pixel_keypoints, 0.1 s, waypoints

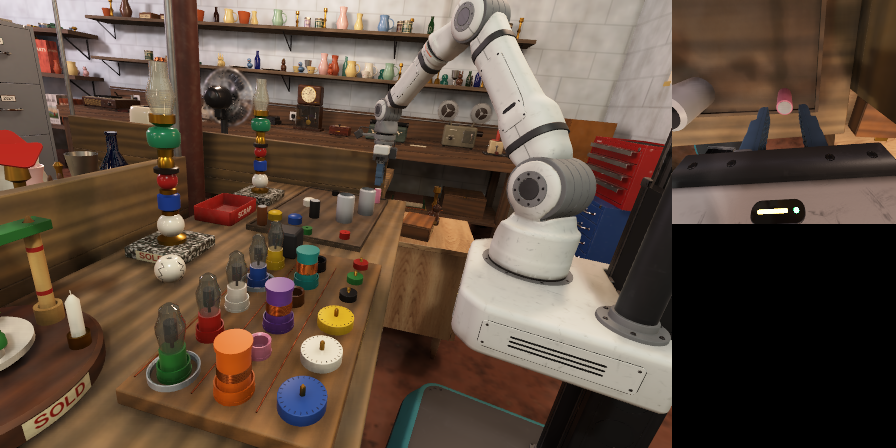R 144 -146 1162, -9 94 34, 25 -31 92, 34. Camera 340, 9 -93 -35

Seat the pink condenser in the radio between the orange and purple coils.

R545386505540442505543438505
